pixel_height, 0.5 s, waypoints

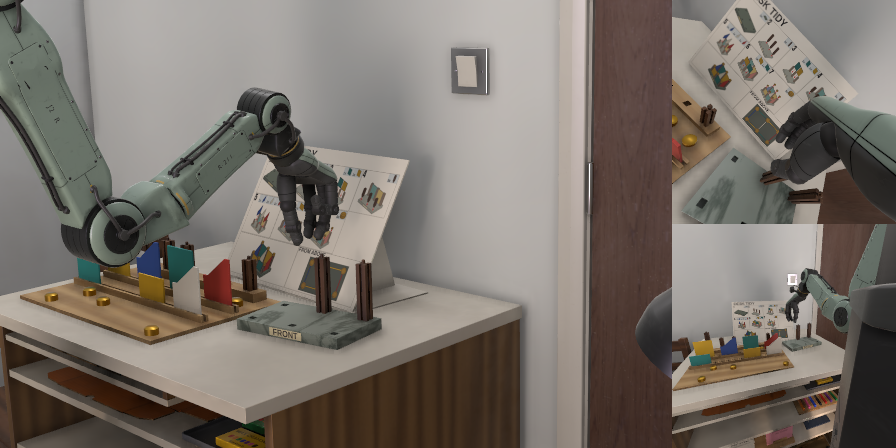R -70 421 1888, 1 100 0, 55 -1 83, 29, tips 19 32 149, 31 80 150, 8 81 150, -14 49 79. Base. Camera 581, -1 21 98, 100 4 0

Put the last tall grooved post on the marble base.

R235215166500508501499t500499500i500499500m500500500r500500499 B500500500
